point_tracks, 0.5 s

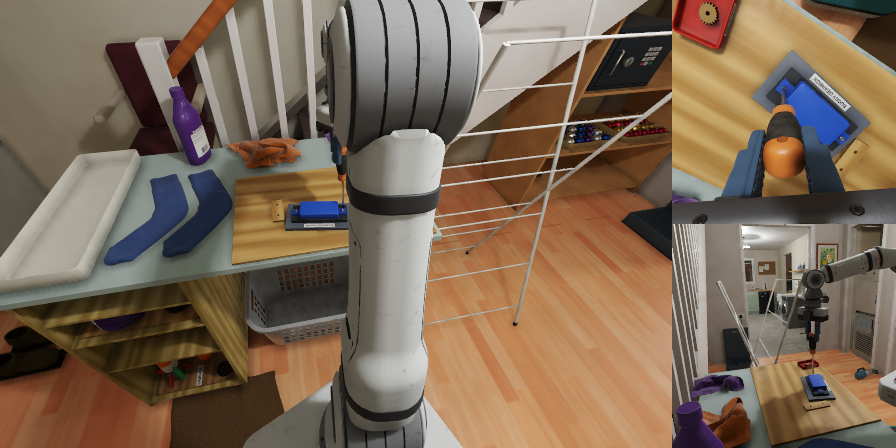R 15 -156 682, 1 72 70, -67 52 -52, 27. Camera 568, 0 -71 -70
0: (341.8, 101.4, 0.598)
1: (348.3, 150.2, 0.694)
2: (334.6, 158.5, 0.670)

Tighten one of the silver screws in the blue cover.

0: (340.3, 101.7, 0.597)
1: (337.8, 150.6, 0.693)
2: (343.2, 158.9, 0.668)
